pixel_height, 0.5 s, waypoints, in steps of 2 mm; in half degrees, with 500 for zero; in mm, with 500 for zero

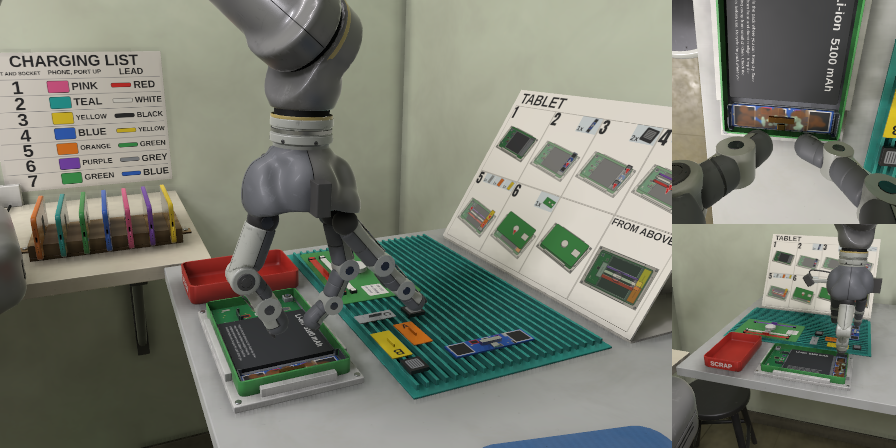R -42 269 532, -5 100 -2, 92 5 38, 17, tips 0 -21 176, 30 124 157, 0 19 178, -30 124 158. Camera 1152, 0 31 95, 100 0 0

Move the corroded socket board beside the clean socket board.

R295349419500501500500t500500500i500500500m500500500r500501499
